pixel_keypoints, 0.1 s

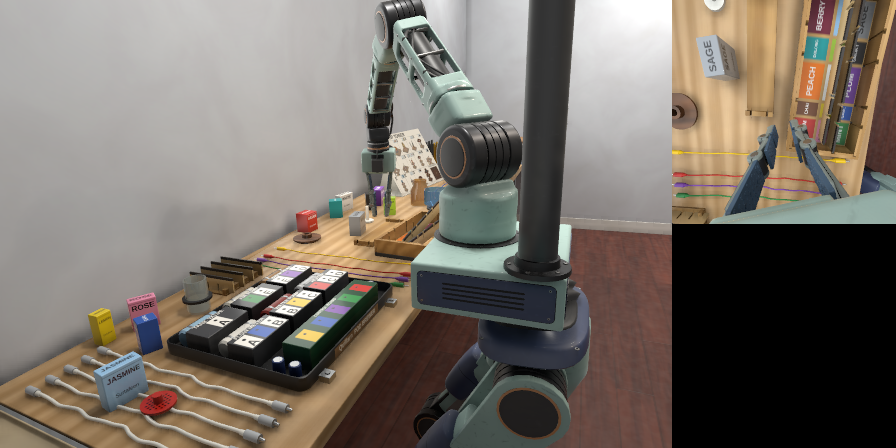R 136 -45 1378, 7 93 36, 98 0 -20, 24. Base. Camera 1235, -7 -96 -28

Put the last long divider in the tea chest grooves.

R560416513555471516568472511 B500500500
